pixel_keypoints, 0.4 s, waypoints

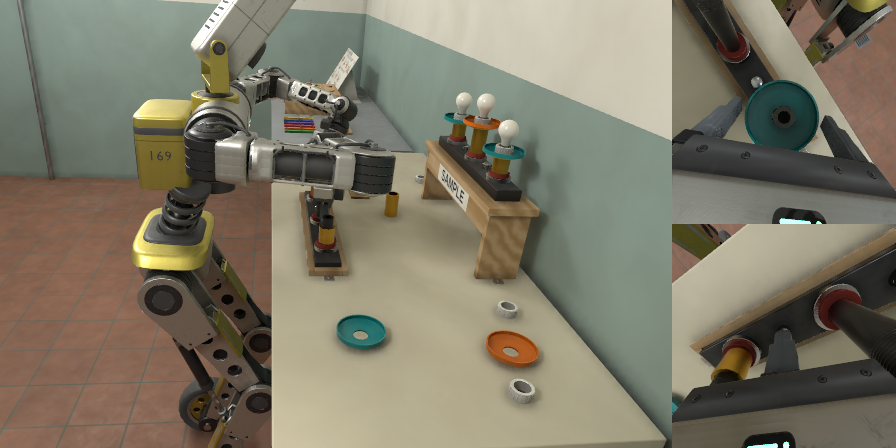R -30 2 1299, -6 90 43, 15 -42 90, 0. L -54 -141 1480, -38 93 0, -78 -32 53, 110. Base. Camera 618, 7 -90 -43

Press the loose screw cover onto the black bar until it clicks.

R490440504487507503488502503 L497365499465414498499431498 B500500500
